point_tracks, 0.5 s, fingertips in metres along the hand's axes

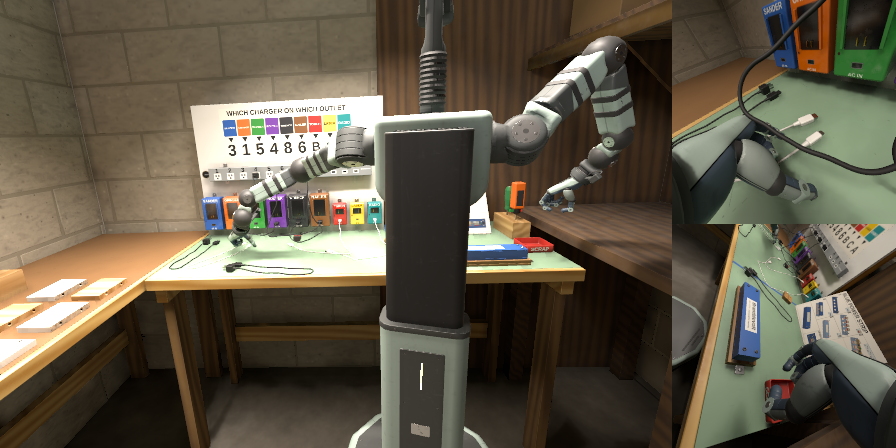R 705 -36 1085, 5 97 25, -74 -14 66, 14, tips 14 21 90, 14 58 91, 5 37 62, -9 33 55. L -372 85 1398, 29 67 68, 92 0 -40, 49, tips 13 3 104, 12 -81 105, 6 -36 62, -8 -34 55. Base. Camera 447, -5 -97 -25
0: (559.7, 174.0, 1.054)
1: (561.6, 212.3, 1.073)
2: (549.1, 211.1, 1.096)
3 thumb: (0.014, 0.021, 0.090)
4 index: (0.014, 0.058, 0.091)
5 middle: (0.005, 0.037, 0.062)
6 ring: (-0.009, 0.033, 0.055)
10: (230.0, 224.2, 1.317)
11: (251.5, 243.9, 1.385)
12: (238.0, 243.5, 1.412)
13 thumb: (0.013, 0.003, 0.104)
14 index: (0.012, -0.081, 0.105)
15 middle: (0.006, -0.036, 0.062)
16 ring: (-0.008, -0.034, 0.055)
base: (0.000, 0.000, 0.000)

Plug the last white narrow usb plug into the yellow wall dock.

0: (559.7, 174.0, 1.054)
1: (561.5, 212.3, 1.073)
2: (549.1, 211.1, 1.095)
3 thumb: (0.014, 0.020, 0.091)
10: (238.3, 222.2, 1.363)
11: (259.5, 241.0, 1.430)
12: (246.3, 241.4, 1.457)
13 thumb: (0.013, 0.003, 0.105)
15 middle: (0.006, -0.036, 0.063)
